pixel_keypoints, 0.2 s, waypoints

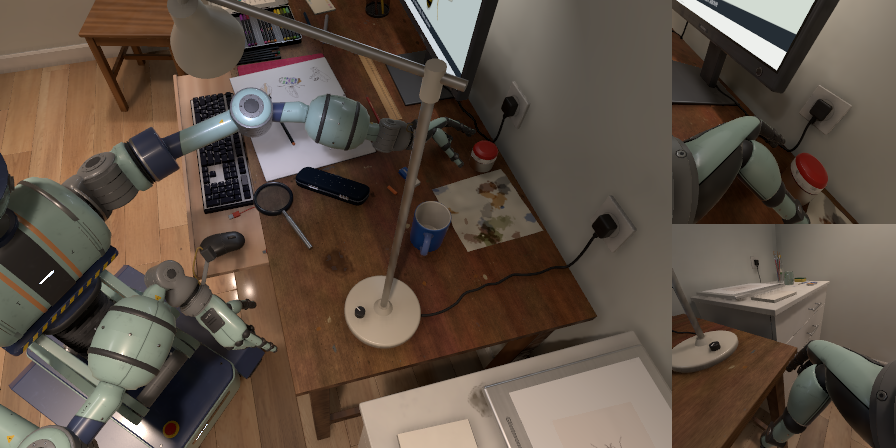R -151 207 960, 50 23 84, 47 73 -48, 62, tips 15 -6 124, 15 100 125, 6 44 74, -10 40 66. L 326 -197 1206, 84 51 18, -36 77 -53, 96, tips 15 12 123, 23 -101 126, 6 -106 125, -10 -40 66. Camera 1691, 1 -55 -83

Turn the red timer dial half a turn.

R384646500416624501434678498t500500500i500499500m500500500r500501499 L593351506627410497637364497t500500500i501496499m500500500r500500500
